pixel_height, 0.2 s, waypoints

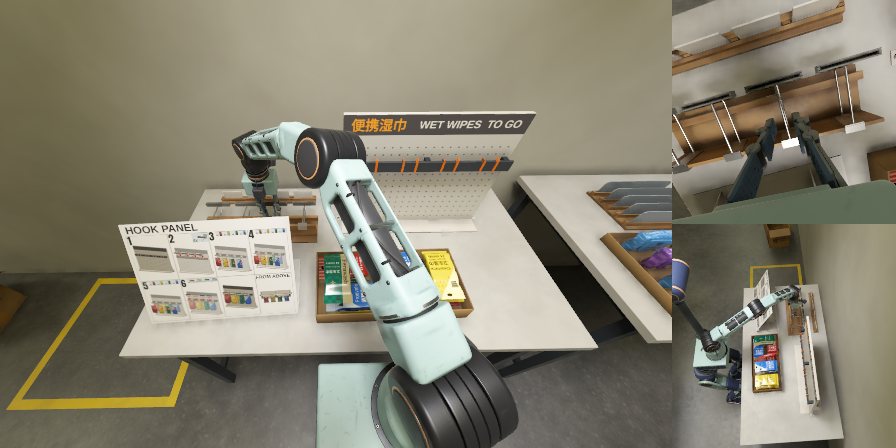R -233 626 603, 0 100 7, 100 0 1, 30. Base. Camera 716, 0 75 66, 100 0 0

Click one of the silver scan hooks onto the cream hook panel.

R273217062500500500500
